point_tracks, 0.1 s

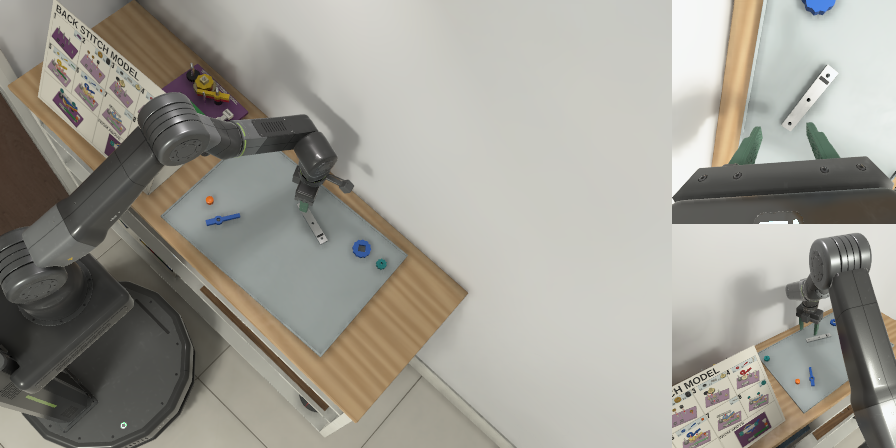R -69 -71 1603, -12 36 92, -33 86 -38, 63. Base. Camera 2376, 11 -37 -92
0: (311.8, 174.5, 1.492)
1: (313.5, 181.4, 1.619)
2: (302.2, 208.9, 1.587)
base: (0.000, 0.000, 0.000)

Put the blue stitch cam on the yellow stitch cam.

0: (329.2, 188.8, 1.486)
1: (328.8, 194.6, 1.613)
2: (319.6, 223.0, 1.580)
